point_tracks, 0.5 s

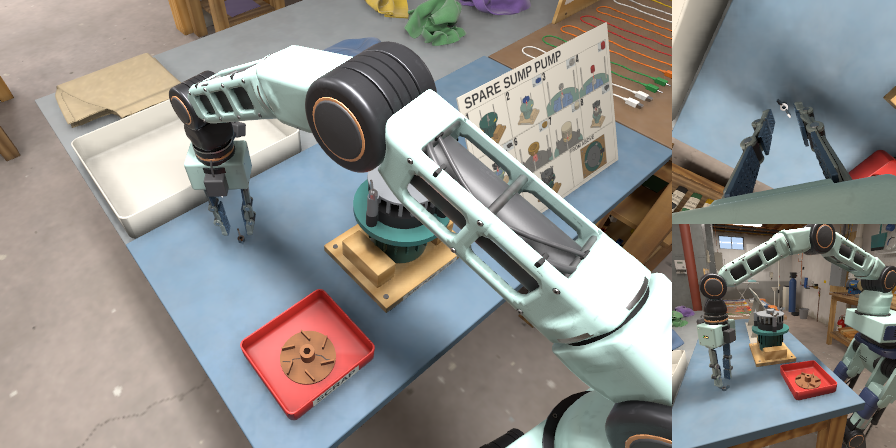R -191 0 887, 2 64 77, 100 -2 -1, 34. Base. Camera 724, -3 -65 -76
0: (222.5, 178.0, 0.795)
1: (221.6, 223.0, 0.887)
2: (249.5, 222.5, 0.887)
base: (0.000, 0.000, 0.000)

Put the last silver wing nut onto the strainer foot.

0: (227.0, 189.4, 0.819)
1: (225.6, 232.2, 0.912)
2: (252.8, 231.5, 0.911)
